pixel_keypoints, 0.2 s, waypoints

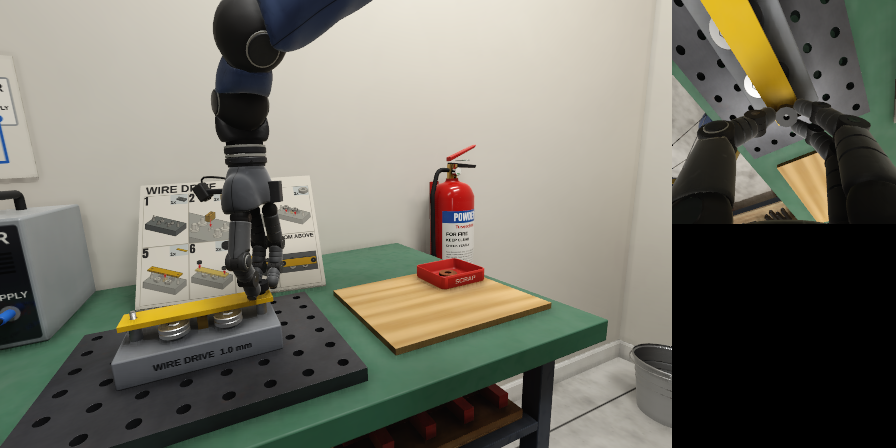R -123 87 503, 5 98 18, 16 -18 97, 21, tips 0 -22 177, 15 22 179, -15 21 179. Base. Camera 266, -6 -98 -18

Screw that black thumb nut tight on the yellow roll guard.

R414468498418585514425578482t500518491i500486494m500486494 B500500500
